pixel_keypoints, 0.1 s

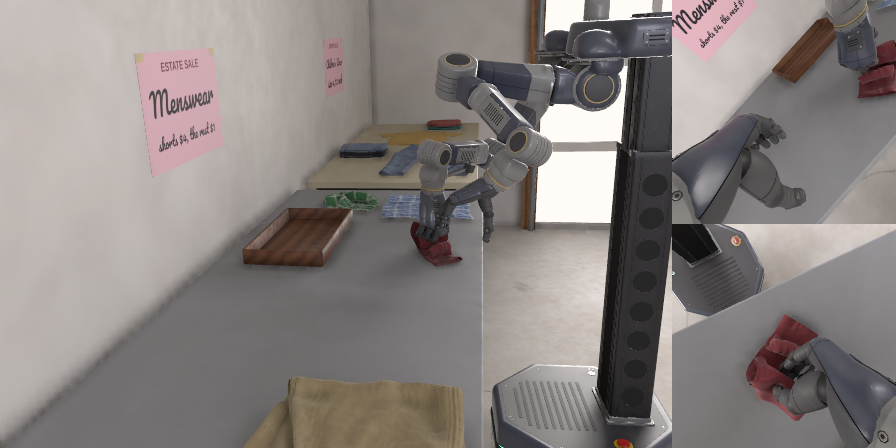R 262 17 1678, -12 47 87, 20 88 -44, 7, tips 16 38 123, 21 60 125, 4 60 124, -12 56 122, -27 57 109. L 282 19 1318, -2 94 34, 87 19 -46, 76, tips 15 -1 124, 21 -93 126, 4 -92 125, -13 -92 122, -27 -91 109. Base. Camera 1357, -5 -95 -30

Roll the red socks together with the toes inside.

R608484494593505495595515498t500509497i500494498m500498499r500500500l500500500 L633432500647517501608505499t500500500i500500500m500500500r500500500l499497499
